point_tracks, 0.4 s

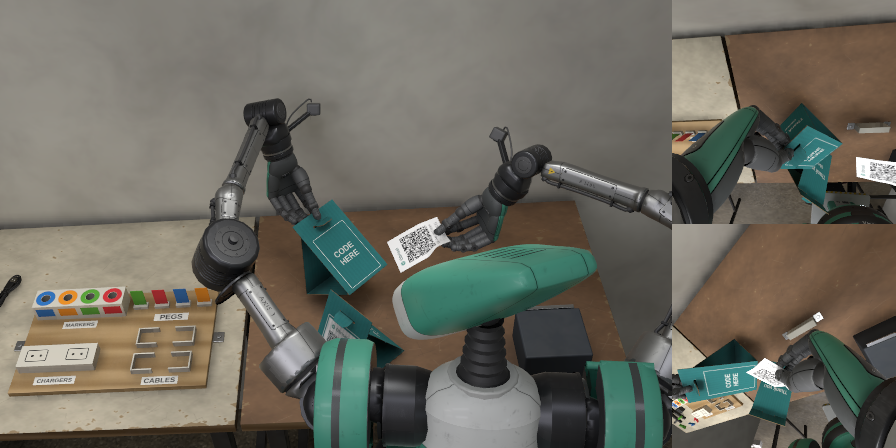R 200 14 1501, -90 42 15, 37 51 78, 0, tips 15 43 124, 22 53 126, 4 54 124, -12 48 122, -27 50 109. L -42 -17 1564, 54 82 -17, 24 -35 -91, 0, tips 15 -39 124, 21 -51 126, 4 -50 124, -12 -48 122, -28 -48 109. Base. Camera 1247, -7 -72 -69
0: (500.2, 203.9, 1.483)
1: (439.6, 228.0, 1.493)
2: (442.4, 233.3, 1.509)
3: (0.015, 0.043, 0.124)
4: (0.022, 0.053, 0.126)
5: (0.004, 0.054, 0.124)
6: (-0.012, 0.048, 0.122)
7: (-0.027, 0.050, 0.109)
10: (281.5, 164.8, 1.584)
11: (314.9, 212.6, 1.554)
12: (312.7, 216.3, 1.573)
13: (0.015, -0.039, 0.124)
14: (0.021, -0.051, 0.126)
15: (0.004, -0.050, 0.124)
16: (-0.012, -0.048, 0.122)
17: (-0.028, -0.048, 0.109)
base: (0.000, 0.000, 0.000)

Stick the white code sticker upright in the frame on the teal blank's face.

0: (461.8, 218.7, 1.483)
1: (397.2, 216.4, 1.505)
2: (398.7, 224.0, 1.519)
3: (0.017, 0.057, 0.118)
4: (0.020, 0.045, 0.122)
5: (0.005, 0.049, 0.122)
7: (-0.027, 0.051, 0.109)
10: (252.7, 190.3, 1.566)
11: (305.8, 219.6, 1.552)
12: (303.2, 225.1, 1.568)
13: (0.016, -0.052, 0.119)
14: (0.020, -0.041, 0.122)
15: (0.004, -0.049, 0.123)
16: (-0.012, -0.045, 0.121)
